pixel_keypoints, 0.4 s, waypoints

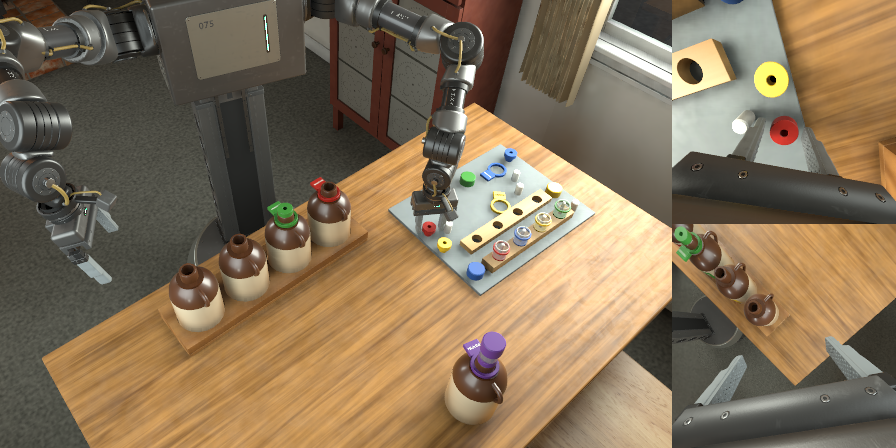R -420 49 1069, 25 60 76, 14 75 -64, 110. L 251 6 1565, 0 65 76, -99 9 -8, 51. Base. Camera 1234, 0 -65 -76

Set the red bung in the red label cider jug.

R233478501 L598455501583503501601500499
